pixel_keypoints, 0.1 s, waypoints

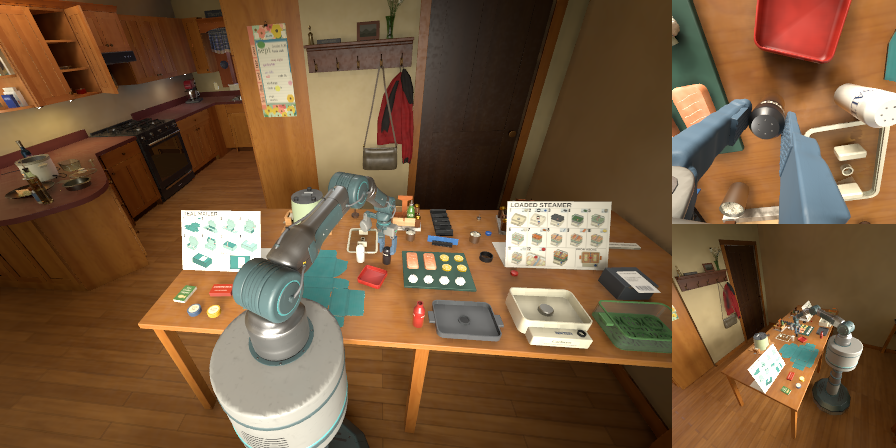R 227 120 1392, 6 84 55, -82 -27 51, 41. Base. Camera 1730, -7 -84 -55

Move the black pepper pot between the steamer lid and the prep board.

R546505500552540497539532503 B500500500
